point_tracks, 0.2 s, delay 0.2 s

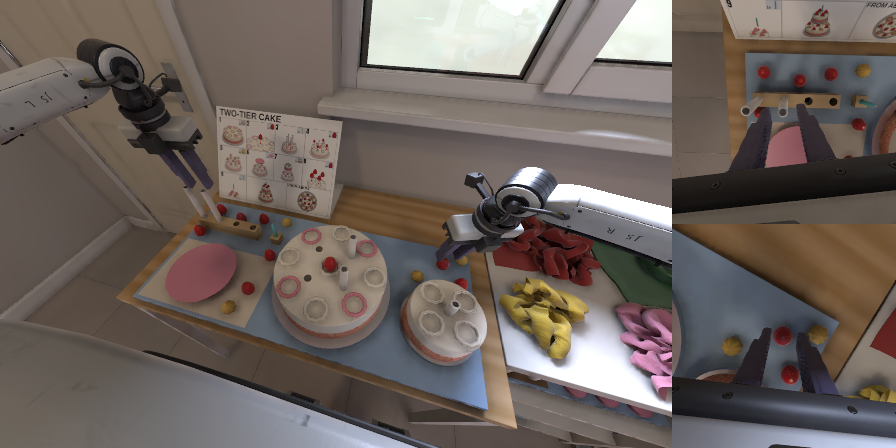R 289 79 573, -1 49 87, 100 -6 5, 36. L -347 -105 567, 2 56 83, 99 7 -7, 36. Base. Camera 553, 0 -66 -75
0: (474.2, 232.3, 0.468)
1: (437.6, 254.4, 0.571)
2: (458.6, 253.0, 0.574)
10: (167.7, 140.7, 0.467)
11: (208.6, 182.2, 0.565)
12: (187.7, 180.9, 0.569)
base: (0.000, 0.000, 0.000)

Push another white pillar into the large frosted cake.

0: (474.1, 232.4, 0.469)
1: (437.5, 254.5, 0.572)
2: (458.6, 253.0, 0.575)
10: (169.7, 143.6, 0.472)
11: (209.8, 184.0, 0.570)
12: (189.0, 182.7, 0.574)
base: (0.000, 0.000, -0.001)
